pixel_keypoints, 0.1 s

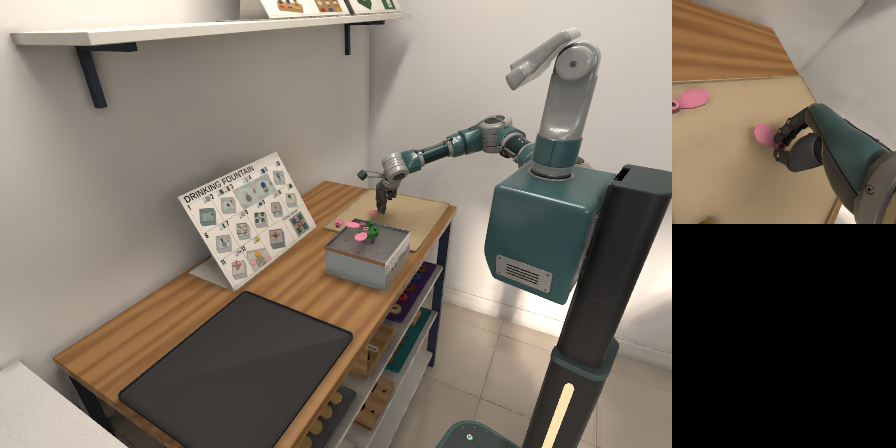R 167 -55 1395, 3 88 48, -9 -48 87, 8, tips 15 35 124, 24 56 126, 7 59 125, -10 41 60, -22 41 54. Base. Camera 1565, -3 -88 -48

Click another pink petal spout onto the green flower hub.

R546424482546473486544470479t501506498i499496499m500497499r500500500l500500500 B500500500
